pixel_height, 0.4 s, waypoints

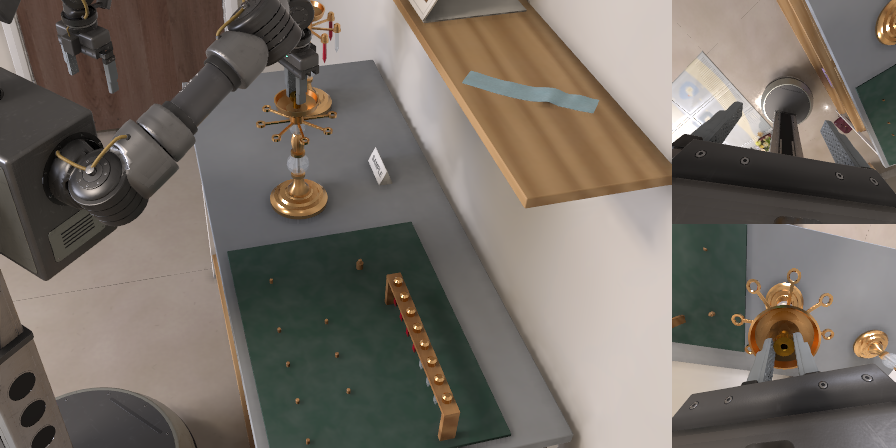R -74 1004 1514, 0 100 0, -60 0 80, 27. L -502 948 1487, 0 100 0, 82 0 -57, 110. Base. Camera 1312, 1 68 74, 100 -1 0

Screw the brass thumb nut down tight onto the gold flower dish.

R295094308500500500515 L092076364 B500500500
